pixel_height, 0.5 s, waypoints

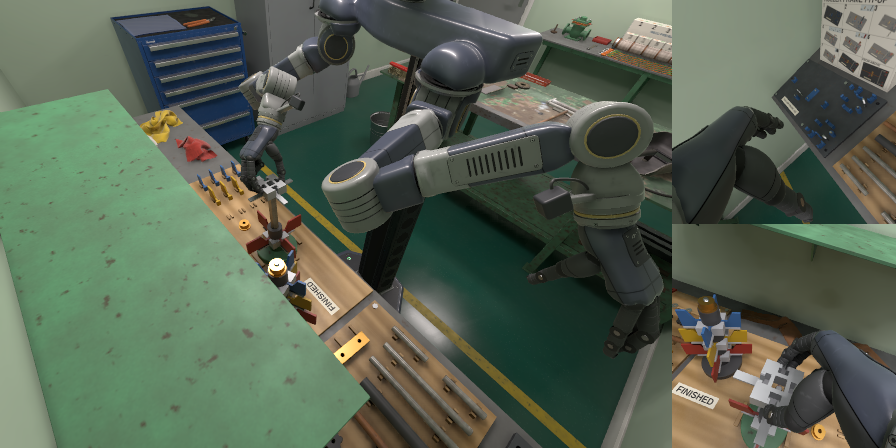R -130 511 595, 28 90 -32, -75 -1 -67, 50, tips 15 12 124, 23 78 126, 6 78 125, -10 43 56, -22 42 51. L 353 368 199, 0 100 0, -52 0 86, 96, tips 15 12 123, 21 -106 124, 4 -106 125, -13 -107 122, -28 -104 102. Base. Camera 791, 5 74 68, 100 -7 0

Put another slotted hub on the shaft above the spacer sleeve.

R270205201500500500485t502521496i499489499m500490498r500499500l500500500 L572309423 B500500500
